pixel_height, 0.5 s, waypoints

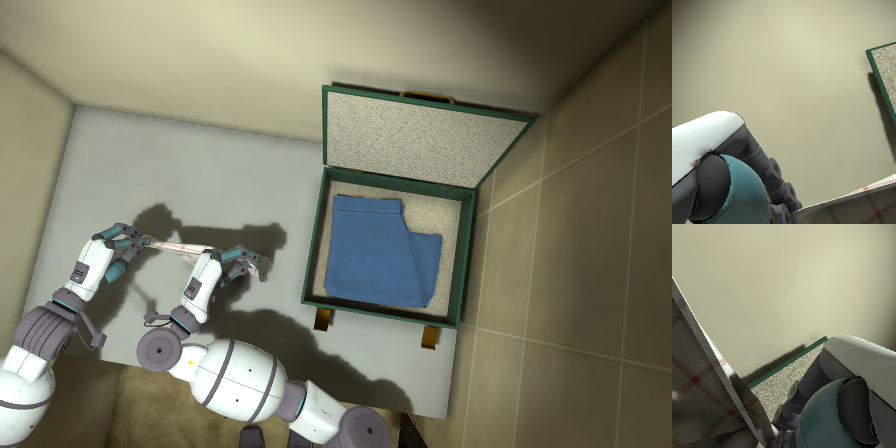R -198 1045 82, 65 68 34, 14 -54 83, 0, tips 20 48 154, 30 65 156, 5 61 155. L -436 1048 122, 42 78 46, -13 55 -82, 0, tips 18 -54 153, 31 -61 154, 5 -62 154. Base. Camera 1330, 0 99 15, 100 0 0

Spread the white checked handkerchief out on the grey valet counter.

R254238244496500500501t505537483i499476489m501488494 L152222242493499502500t507470487i497521490m502509495 B500501500
